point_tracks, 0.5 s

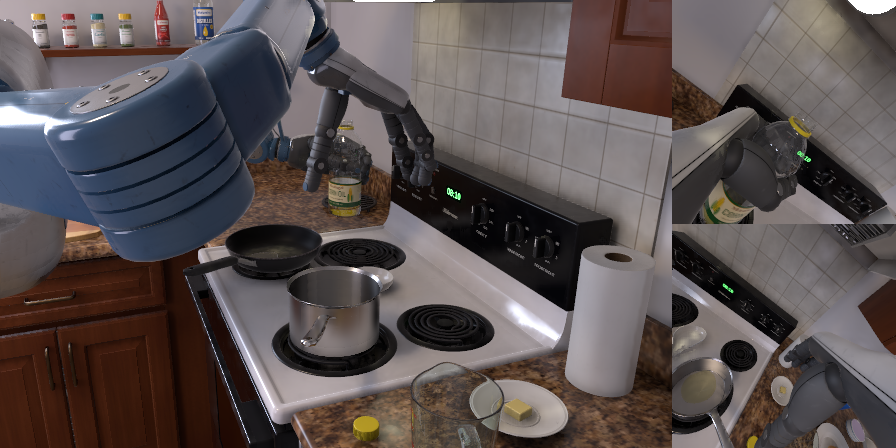R 42 -73 938, 0 94 33, 93 -12 34, 136, tips 21 -16 175, 30 148 177, 6 149 178, -18 150 173, -40 147 146. L 64 -144 1511, 73 45 -52, -66 26 -70, 13, tips 21 -41 173, 29 -79 175, 7 -71 176, -18 -86 172, -40 -103 155. Camera 615, 0 -94 -33
0: (364.1, 94.0, 0.898)
1: (313.7, 179.3, 0.911)
2: (408.7, 169.9, 0.964)
3: (0.021, -0.016, 0.175)
4: (0.030, 0.148, 0.177)
5: (0.006, 0.149, 0.178)
6: (-0.018, 0.150, 0.173)
7: (-0.040, 0.147, 0.146)
10: (325.9, 145.1, 1.573)
11: (357.1, 165.3, 1.499)
12: (365.7, 162.7, 1.523)
13: (0.021, -0.041, 0.173)
14: (0.029, -0.079, 0.175)
15: (0.007, -0.071, 0.176)
16: (-0.018, -0.086, 0.172)
17: (-0.040, -0.103, 0.155)

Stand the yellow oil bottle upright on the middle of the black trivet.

0: (363.9, 93.9, 0.898)
1: (313.5, 179.1, 0.911)
2: (408.6, 169.8, 0.964)
3: (0.021, -0.015, 0.175)
10: (324.9, 137.5, 1.672)
11: (361.5, 153.7, 1.619)
12: (365.1, 152.2, 1.636)
13: (0.025, -0.073, 0.164)
14: (0.028, -0.065, 0.170)
15: (0.007, -0.064, 0.173)
16: (-0.018, -0.083, 0.171)
17: (-0.039, -0.102, 0.155)
